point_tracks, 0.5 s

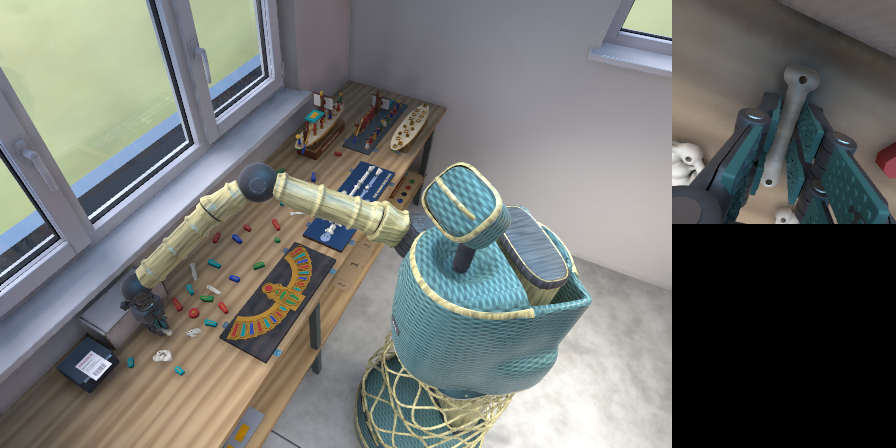R -596 346 1479, -1 68 73, 38 -68 63, 17. Base. Camera 1348, 1 -68 -73
0: (146.6, 306.7, 1.391)
1: (154.0, 330.6, 1.467)
2: (160.9, 321.6, 1.490)
base: (0.000, 0.000, 0.000)

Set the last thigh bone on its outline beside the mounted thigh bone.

0: (144.4, 302.1, 1.371)
1: (152.2, 326.2, 1.448)
2: (158.7, 317.8, 1.470)
base: (0.000, 0.000, -0.001)
